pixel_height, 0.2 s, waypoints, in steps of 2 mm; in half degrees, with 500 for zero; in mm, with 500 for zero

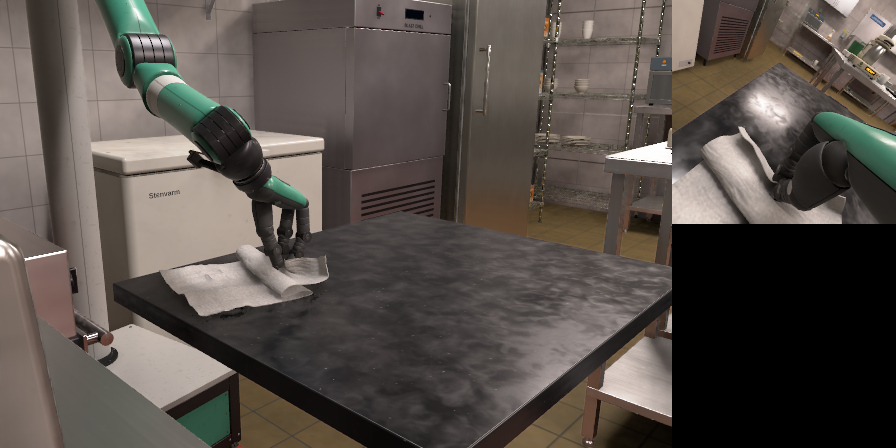R -96 323 1030, 3 100 3, 70 -4 71, 0, tips 21 46 155, 30 62 155, 6 61 156. Camera 1116, 0 25 97, 100 0 0

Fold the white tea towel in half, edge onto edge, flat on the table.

R264260397498501502500t501514496i499492498m500497498
